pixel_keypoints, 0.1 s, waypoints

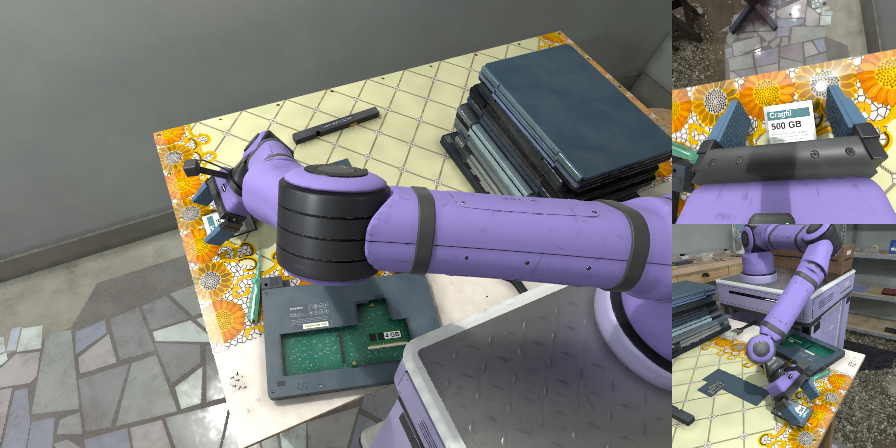R -255 -11 904, -69 60 40, -39 -77 50, 94. Camera 798, 4 -55 -83

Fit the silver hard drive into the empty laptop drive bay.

R405435497380526506366462506
